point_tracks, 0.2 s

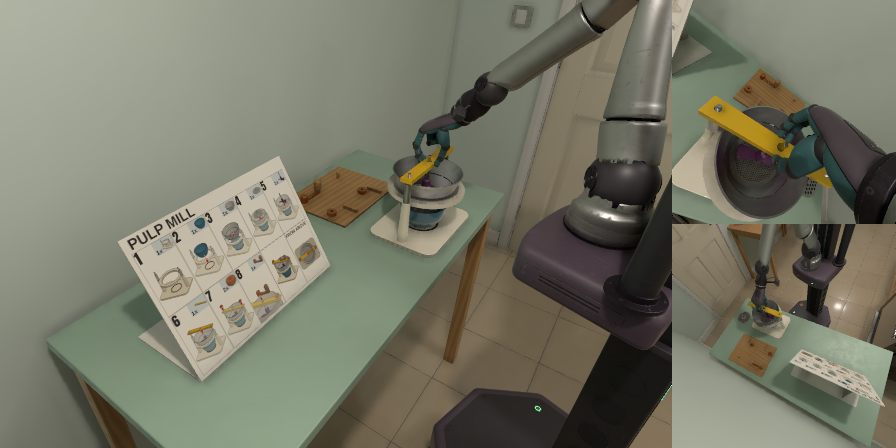R 246 -170 1177, -4 83 55, -81 -35 47, 27, tips 15 25 124, 24 67 125, 6 67 125, -11 43 56, -22 42 51. Base. Camera 719, 1 -83 -56
0: (435.6, 114.6, 1.110)
1: (436.4, 161.1, 1.166)
2: (420.3, 156.2, 1.188)
3: (0.015, 0.025, 0.124)
4: (0.024, 0.067, 0.125)
5: (0.006, 0.067, 0.125)
6: (-0.011, 0.043, 0.056)
7: (-0.022, 0.042, 0.051)
base: (0.000, 0.000, 0.000)

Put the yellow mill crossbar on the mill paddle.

0: (435.2, 116.9, 1.114)
1: (433.4, 162.4, 1.173)
2: (422.4, 158.9, 1.188)
3: (0.017, 0.047, 0.117)
4: (0.023, 0.056, 0.122)
5: (0.006, 0.057, 0.121)
6: (-0.011, 0.043, 0.055)
